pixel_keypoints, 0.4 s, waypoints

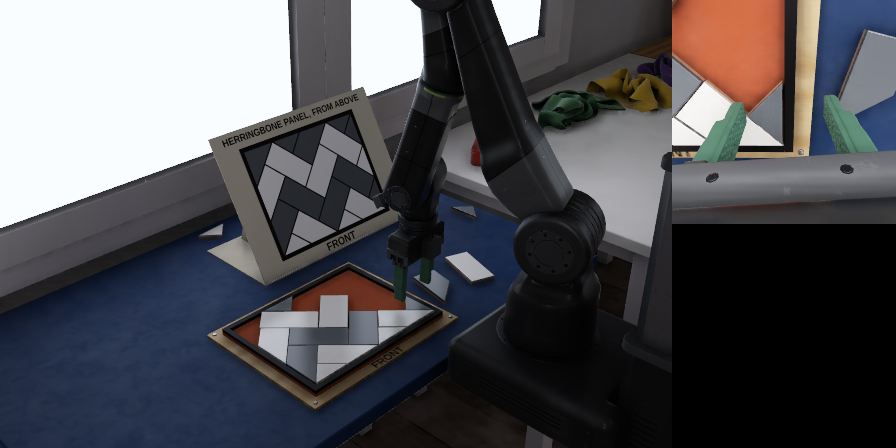R 141 112 1588, -1 87 49, 65 -37 66, 67. Base. Camera 903, -1 -88 -47

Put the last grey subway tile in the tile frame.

R600477542579573539596539547 B500500500
